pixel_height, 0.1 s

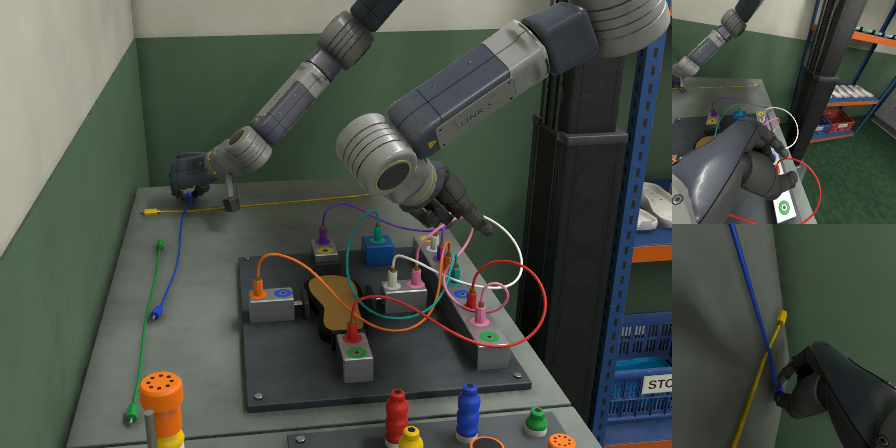R -315 579 1586, -17 67 72, -99 -10 -13, 0, tips 12 36 124, 19 57 125, 7 45 63, -10 43 56, -22 42 51. L 182 382 944, 71 70 11, 14 2 -99, 11, tips 15 -28 124, 15 -65 126, 6 -44 74, -10 -40 66, -21 -39 59. Base. Camera 593, 0 38 93, 100 0 0

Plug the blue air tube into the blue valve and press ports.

R188194014500500500499t505509498i499491496m500500501r500500500l500500500 L478220211500500500499i500500500m500500500r500500500l500500500 B500500500
